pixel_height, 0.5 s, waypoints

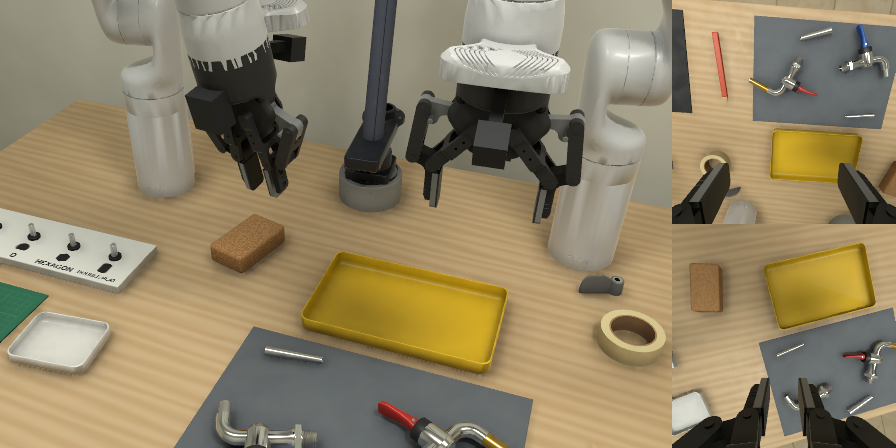R -72 393 661, 16 98 11, 83 -8 -56, 25. L 139 360 558, 0 100 0, -96 0 27, 85. Camera 647, 1 57 82, 100 -1 0

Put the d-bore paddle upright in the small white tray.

R409197190523557471500
